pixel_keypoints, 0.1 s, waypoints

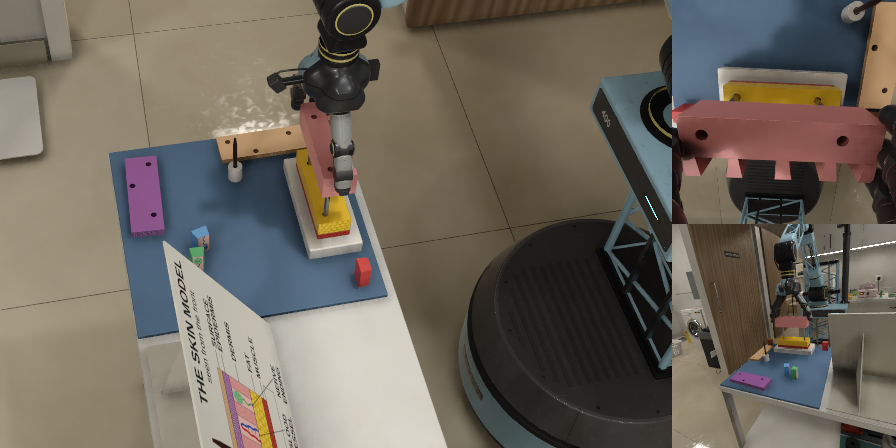R -12 -137 1654, -9 60 79, -24 -79 57, 152, tips 0 -94 175, 30 86 178, 0 86 178, -30 86 178. Camera 2237, 7 -61 -79

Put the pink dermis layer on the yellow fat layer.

R497292503503431505479317501t500519507i500490503m500487504r500489503
